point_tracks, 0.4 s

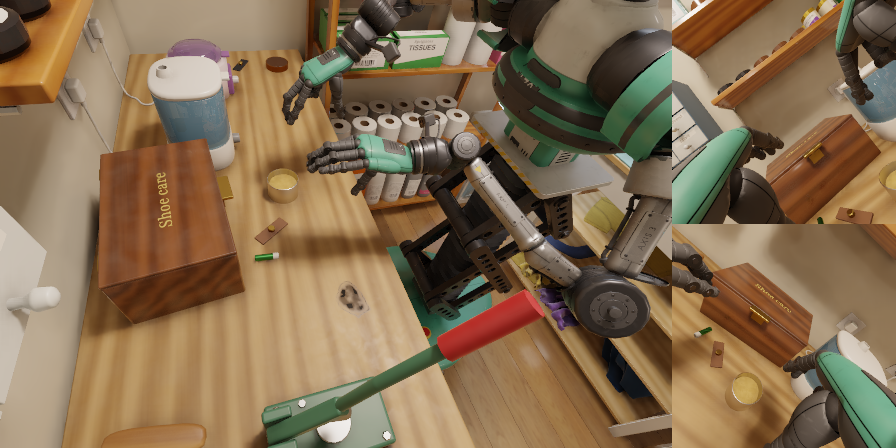R -43 -232 723, -17 66 73, -91 18 -37, 96, tips 15 -12 123, 24 106 124, 7 106 126, -10 40 66, -21 39 60. L 0 -91 626, -74 46 49, 67 42 61, 96, tips 15 12 123, 22 -106 124, 4 -106 125, -13 -107 122, -28 -103 103. Base. Camera 614, 10 -62 -78
0: (323.2, 57.9, 0.635)
1: (339.5, 113.3, 0.745)
2: (289.1, 116.4, 0.702)
3: (0.015, -0.012, 0.123)
4: (0.024, 0.106, 0.124)
5: (0.007, 0.106, 0.126)
6: (-0.010, 0.040, 0.066)
7: (-0.021, 0.039, 0.060)
10: (387.4, 136.1, 0.567)
11: (354.6, 189.2, 0.661)
12: (312.6, 157.3, 0.590)
13: (0.015, 0.012, 0.123)
14: (0.022, -0.106, 0.124)
15: (0.004, -0.106, 0.125)
16: (-0.013, -0.107, 0.122)
17: (-0.028, -0.103, 0.103)
base: (0.000, 0.000, 0.000)

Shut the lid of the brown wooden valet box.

0: (322.4, 58.3, 0.636)
1: (338.9, 113.6, 0.745)
2: (288.4, 116.8, 0.702)
3: (0.015, -0.012, 0.124)
4: (0.024, 0.105, 0.124)
5: (0.007, 0.105, 0.125)
10: (386.5, 136.5, 0.567)
11: (354.0, 189.5, 0.662)
12: (311.8, 157.8, 0.591)
15: (0.004, -0.107, 0.125)
16: (-0.013, -0.106, 0.122)
17: (-0.028, -0.104, 0.103)
base: (-0.001, 0.000, 0.000)
